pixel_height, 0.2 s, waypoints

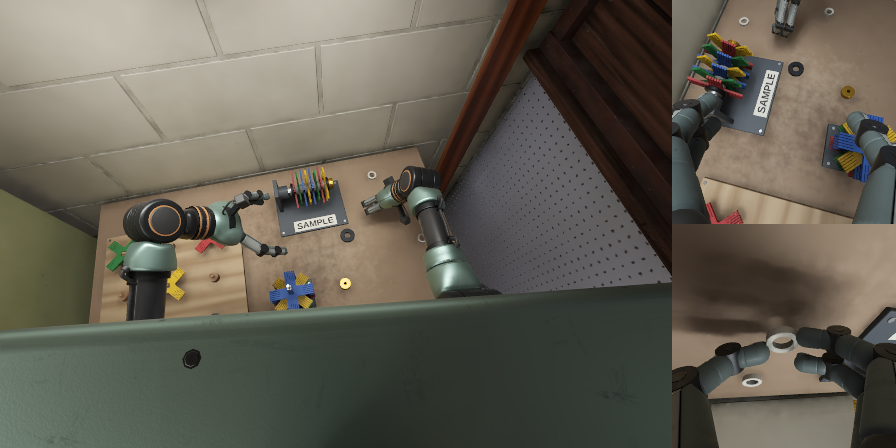R 119 798 429, -28 92 28, -86 -12 -49, 19, tips 0 -20 129, 12 17 131, -12 16 130. L -142 610 276, 60 73 32, 40 7 -91, 114, tips 0 66 146, 12 -65 147, -12 -65 146. Base. Head -4 66. Camera 809, 0 91 41, 100 0 0

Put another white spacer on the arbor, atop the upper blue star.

R378206039500490500484t500504498i500495498m500497499 L264202199501490500500t500500500i500500501m500500500 B500500500 E501500
